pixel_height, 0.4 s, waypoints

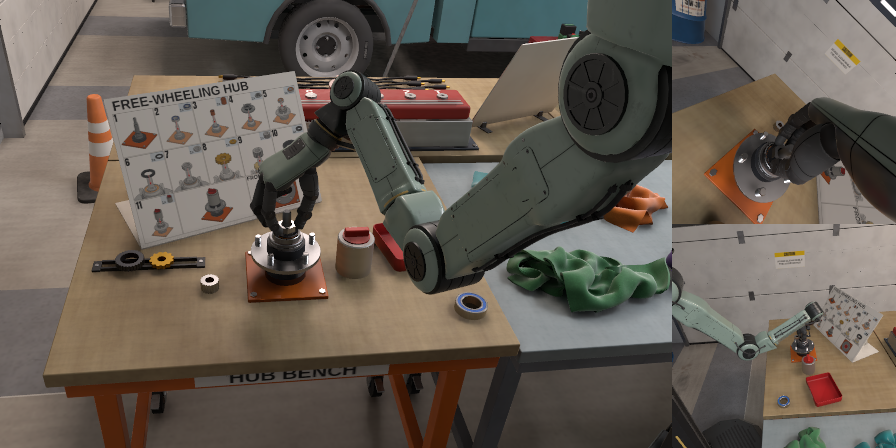R -47 647 954, 0 100 0, -93 0 -36, 24, tips 21 34 149, 31 76 150, 8 78 149, -14 52 68. Camera 774, 4 56 83, 100 -7 0

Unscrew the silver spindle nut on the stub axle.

R285221128500521500504t499498500i500502500m500502500r501499500
